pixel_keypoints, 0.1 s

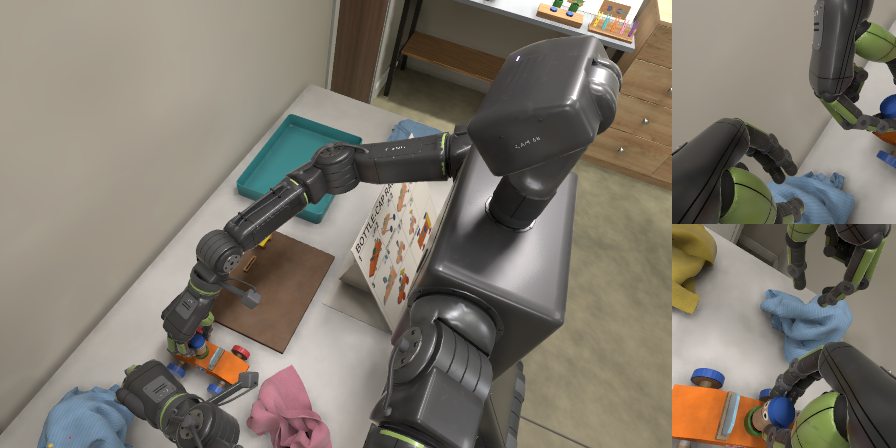R -282 240 861, -8 62 78, -64 57 -52, 22, tips 15 27 124, 24 63 125, 7 64 125, -10 43 56, -22 42 51. L -325 294 733, -50 50 70, 62 78 -12, 20, tips 15 -29 125, 24 -64 125, 6 -64 126, -10 -40 66, -22 -39 59. Base. Camera 963, 11 -62 -78

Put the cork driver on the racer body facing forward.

R351636505367669500357683509t502527491i497487496m499488495r500500500l501499500 L327726500320768500305735500t500501500i500500500m500500500r500500500l500500499 B500500500
